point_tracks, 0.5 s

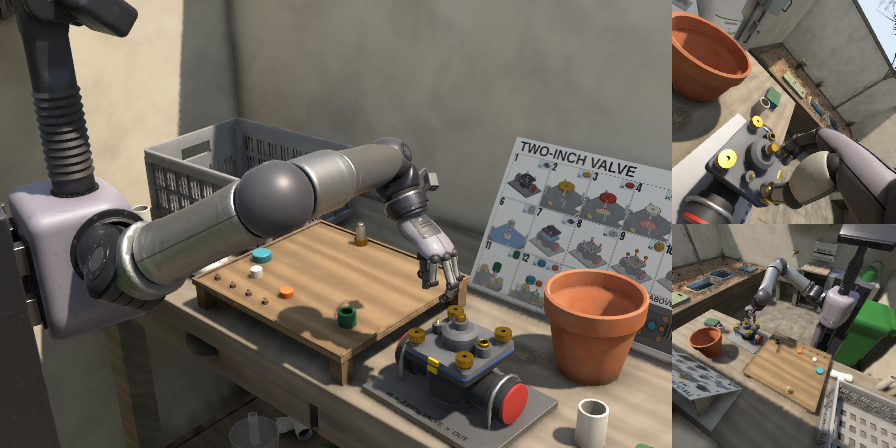R 149 95 1176, 4 91 42, 57 33 -75, 32, tips 13 17 105, 20 62 105, 5 62 105, -8 34 55. Base. Camera 768, -4 -91 -42
0: (436.8, 213.2, 1.125)
1: (423.9, 280.2, 1.196)
2: (447.2, 293.8, 1.156)
3: (0.013, 0.017, 0.105)
4: (0.020, 0.062, 0.105)
5: (0.005, 0.062, 0.105)
6: (-0.008, 0.034, 0.055)
base: (0.000, 0.000, 0.000)

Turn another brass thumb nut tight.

0: (456.0, 210.3, 1.155)
1: (439.8, 277.5, 1.221)
2: (468.6, 287.3, 1.190)
4: (0.020, 0.061, 0.105)
5: (0.005, 0.061, 0.105)
